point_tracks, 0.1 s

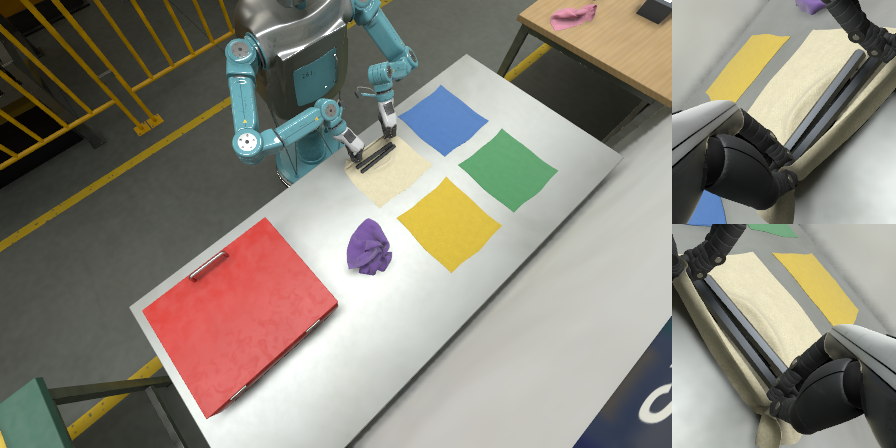R 67 -256 1192, 3 38 92, 79 55 -26, 0, tips 12 44 122, 20 52 125, 4 51 124. L 192 -351 1225, 4 38 92, -44 -82 36, 0, tips 14 -47 121, 20 -56 126, 4 -53 124. Base. Camera 1039, -4 -39 -92
0: (353.3, 135.3, 1.082)
1: (350.6, 154.2, 1.195)
2: (354.9, 156.8, 1.190)
3: (0.012, 0.044, 0.122)
4: (0.020, 0.052, 0.125)
5: (0.004, 0.051, 0.124)
10: (387.9, 111.1, 1.115)
11: (382.9, 131.1, 1.229)
12: (385.5, 134.9, 1.222)
13: (0.014, -0.047, 0.121)
14: (0.020, -0.056, 0.126)
15: (0.004, -0.053, 0.124)
base: (0.000, 0.000, 0.000)

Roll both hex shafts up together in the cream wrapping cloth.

0: (354.1, 135.7, 1.078)
1: (350.9, 154.2, 1.192)
2: (355.2, 156.9, 1.187)
3: (0.019, 0.068, 0.111)
4: (0.020, 0.033, 0.117)
5: (0.005, 0.044, 0.120)
10: (388.7, 111.6, 1.112)
11: (383.3, 131.3, 1.227)
12: (385.8, 135.0, 1.220)
13: (0.019, -0.067, 0.111)
14: (0.020, -0.035, 0.116)
15: (0.005, -0.047, 0.121)
